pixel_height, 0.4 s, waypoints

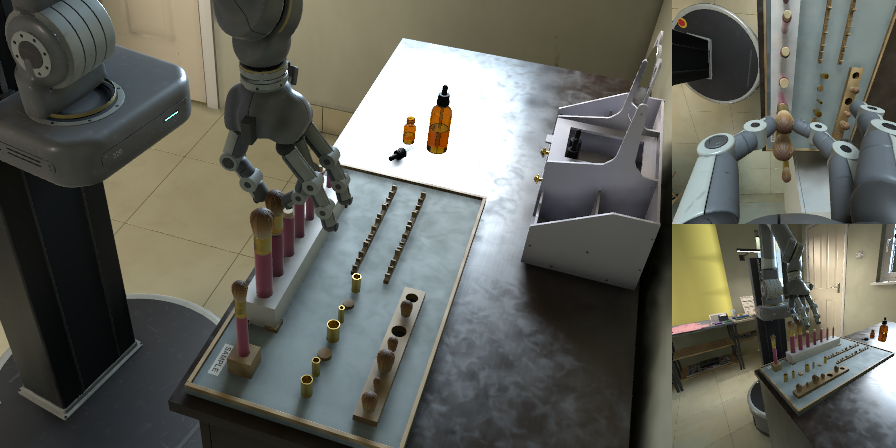R -65 652 848, 5 100 0, 94 -5 -34, 20, tips 0 -22 174, 30 94 176, 0 21 177, -30 94 176. Base. Camera 865, 2 64 77, 100 -3 0

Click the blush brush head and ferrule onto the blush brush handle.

R273196204500500500485t500540478i500500500m500442458r500501500
